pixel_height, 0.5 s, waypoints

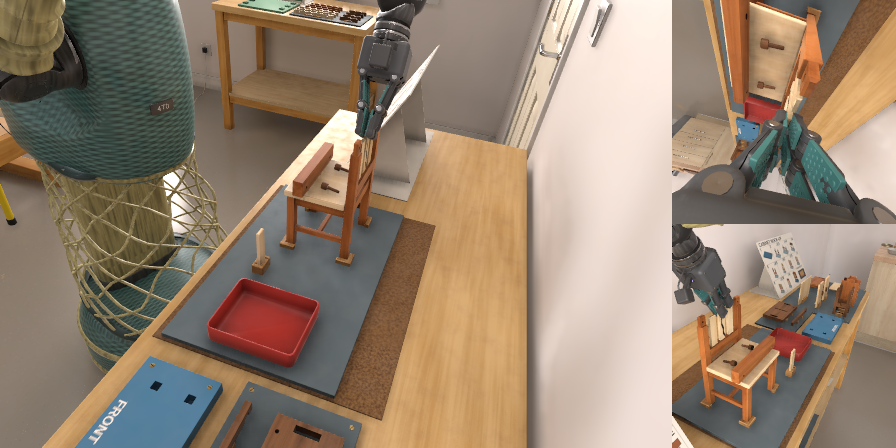R 82 341 718, -18 85 -50, 94 0 -34, 6. Camera 612, 5 61 79, 100 -8 0

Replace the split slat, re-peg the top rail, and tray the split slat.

R367110303500500500501
